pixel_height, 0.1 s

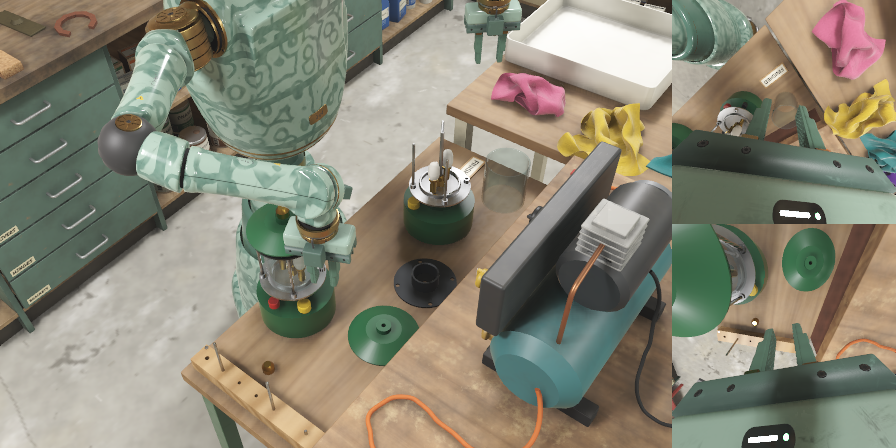R -81 960 802, 0 100 1, 96 0 -26, 24. L 277 902 1361, 0 100 -1, 100 0 1, 35. Base. Camera 1209, -5 72 69, 100 6 0

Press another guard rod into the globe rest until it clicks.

R302305229499489499504 L488055308 B500500500
